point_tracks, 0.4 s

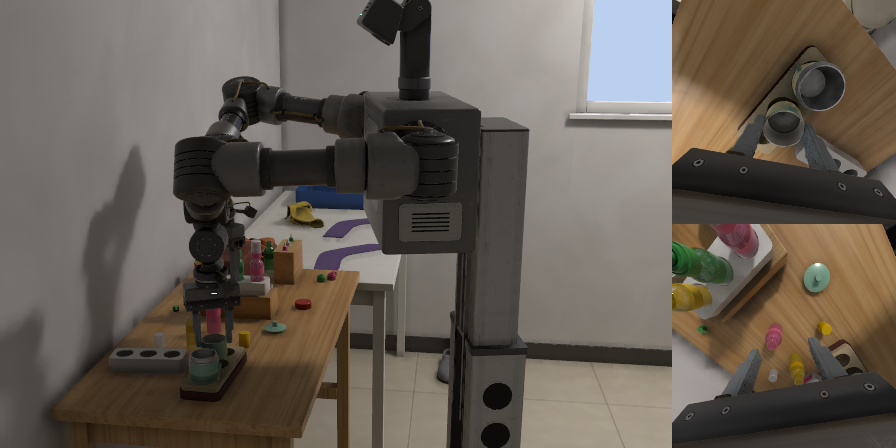R -267 113 1835, 0 97 26, 81 15 -57, 66. L -255 238 1622, 1 97 25, -95 8 -30, 53. Camera 733, 0 -97 -26
0: (219.6, 221.7, 1.804)
1: (208.8, 267.5, 1.860)
2: (235.1, 274.2, 1.810)
10: (210.0, 282.6, 1.592)
11: (195.3, 339.4, 1.611)
12: (229.9, 334.9, 1.633)

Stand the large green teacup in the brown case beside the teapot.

0: (219.9, 221.6, 1.804)
1: (209.1, 267.3, 1.859)
2: (235.4, 274.1, 1.810)
10: (210.3, 283.8, 1.593)
11: (197.9, 340.2, 1.614)
12: (227.8, 336.3, 1.633)
